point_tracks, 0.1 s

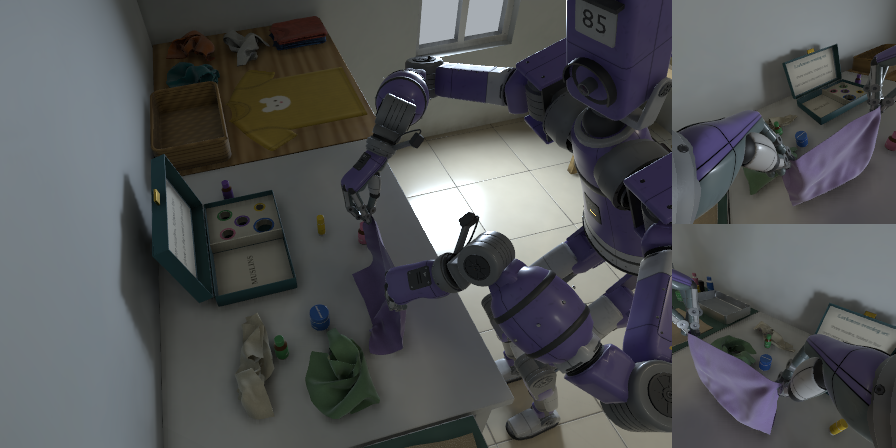R 69 -15 1090, 18 87 46, -90 33 -27, 0, tips 12 45 124, 22 50 125, 2 49 125, -12 47 122. L 123 127 949, 0 41 91, 100 -9 4, 0, tips 15 -49 124, 23 -53 126, 4 -43 123, -12 -47 122. Base. Camera 971, -5 -69 -72
0: (358.1, 164.3, 1.035)
1: (371.2, 214.3, 1.093)
2: (362.9, 217.3, 1.087)
3: (0.012, 0.045, 0.124)
4: (0.022, 0.050, 0.125)
5: (0.002, 0.049, 0.125)
6: (-0.012, 0.047, 0.122)
10: (409.2, 270.3, 0.839)
11: (406.2, 290.4, 0.949)
12: (395.6, 291.4, 0.948)
13: (0.015, -0.049, 0.124)
14: (0.023, -0.053, 0.126)
15: (0.004, -0.043, 0.123)
16: (-0.012, -0.047, 0.122)
base: (0.000, 0.000, 0.000)

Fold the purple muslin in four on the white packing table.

0: (363.2, 167.4, 1.045)
1: (376.9, 216.5, 1.102)
2: (368.7, 219.7, 1.097)
3: (0.020, 0.080, 0.105)
4: (0.018, 0.026, 0.113)
5: (0.005, 0.039, 0.119)
10: (414.9, 272.8, 0.849)
11: (412.4, 292.2, 0.959)
12: (401.9, 293.4, 0.958)
13: (0.020, -0.083, 0.105)
14: (0.018, -0.026, 0.114)
15: (0.005, -0.037, 0.119)
